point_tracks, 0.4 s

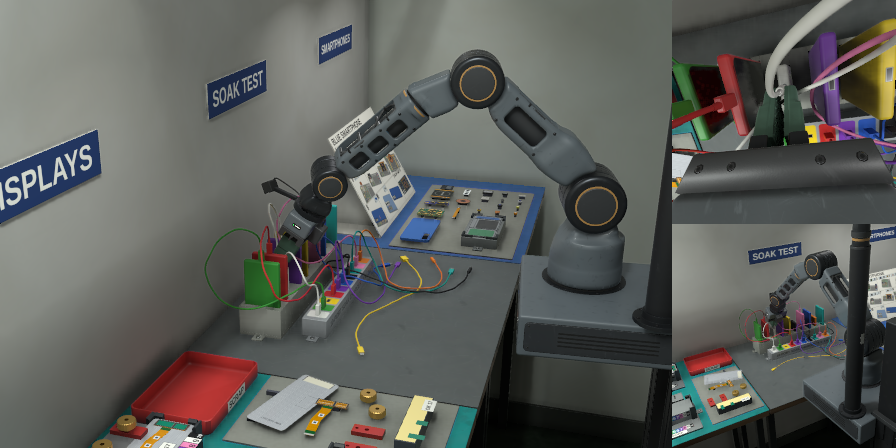R -102 56 1784, -47 77 44, 31 -32 90, 6. Base. Camera 802, 0 -94 -34
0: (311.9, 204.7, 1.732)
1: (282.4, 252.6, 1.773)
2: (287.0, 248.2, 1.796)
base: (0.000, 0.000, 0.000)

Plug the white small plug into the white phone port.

0: (311.6, 209.3, 1.735)
1: (282.9, 256.7, 1.779)
2: (286.5, 253.2, 1.796)
